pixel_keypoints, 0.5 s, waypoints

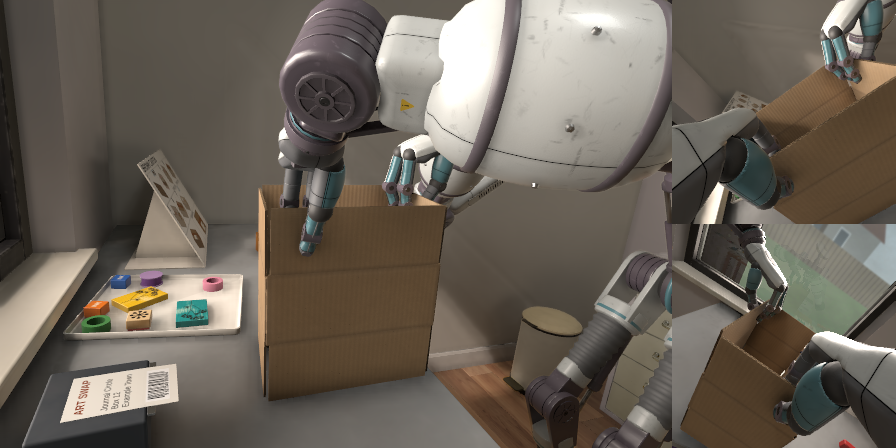R 131 -23 720, -24 95 18, -93 -16 -34, 0, tips 21 45 153, 29 63 154, 5 62 154. L -39 18 536, -12 90 41, 29 43 -85, 0, tips 21 -47 152, 29 -65 154, 6 -66 154. Base. Camera 1177, 7 -97 -25

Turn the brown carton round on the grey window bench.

R591379500577480501567477501t502521491i500488494m501494497 L480385500471522499468512499t504478492i500511495m501510495 B500500500
